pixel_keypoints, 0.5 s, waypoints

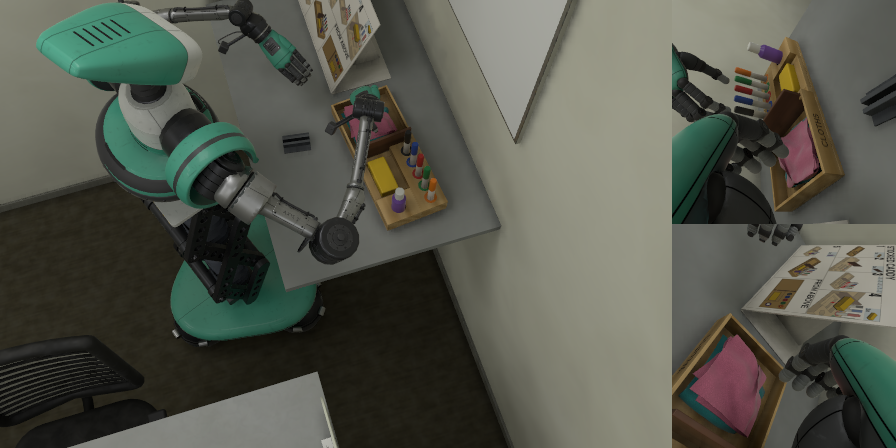R 87 -287 1828, 31 31 90, -35 -84 42, 70, tips 15 4 124, 21 89 125, 4 89 125, -13 90 122, -28 91 108. L -118 -430 1933, 47 21 86, -49 -74 46, 70, tips 15 -4 124, 21 -89 125, 4 -89 125, -13 -90 122, -27 -92 108. Base. Camera 1761, -4 -40 -92

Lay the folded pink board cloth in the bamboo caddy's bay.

R513367461532416464520379463t500500500i500500500m500500500r500500500l500500500 L423234497441248496454277498t500500500i500500500m500500500r500500500l500500500 B500500500
